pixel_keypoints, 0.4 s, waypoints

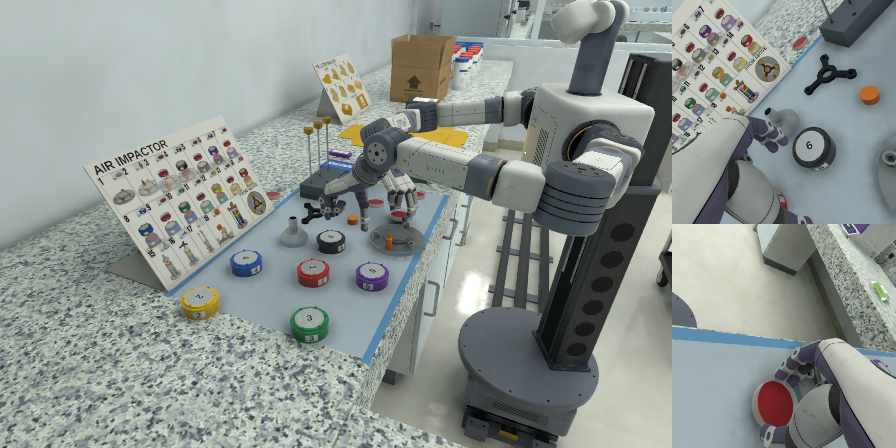R 179 -34 1150, 0 87 49, 51 42 -75, 48, tips 15 14 125, 24 76 125, 6 76 125, -10 40 61, -21 39 55. L 24 -10 950, 0 87 49, 79 30 -53, 81, tips 15 1 124, 24 -95 125, 6 -95 125, -10 -40 66, -21 -39 60. Base. Camera 567, 0 -87 -49

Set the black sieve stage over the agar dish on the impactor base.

R567406457559464457569476462t501518498i499491499m500491498r500501497l500501498 L503425528516508520492484533t500500500i500499500m500500500r500500500l500500500 B500500500
